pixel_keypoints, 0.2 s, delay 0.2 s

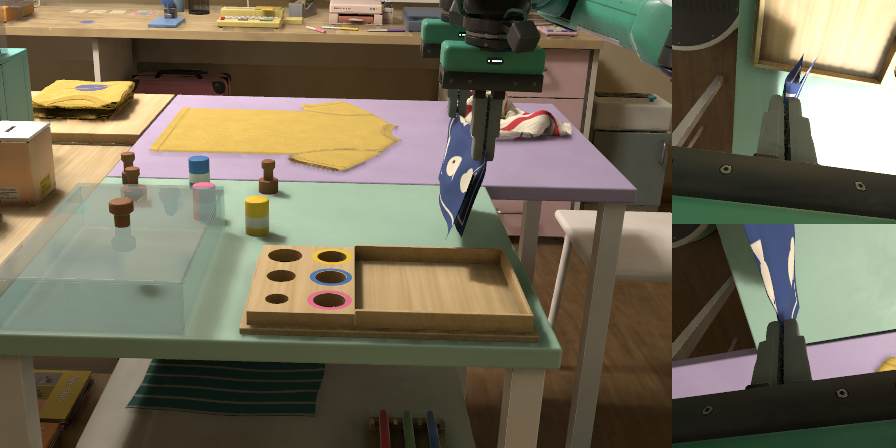R 171 -164 1225, -3 93 36, -100 -3 2, 2. L 171 -87 1008, -4 94 35, -100 -4 1, 2. Base. Camera 424, 2 -94 -35

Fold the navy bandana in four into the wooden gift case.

R624252515628377514609376515 L653280514632431513655432513 B500500500
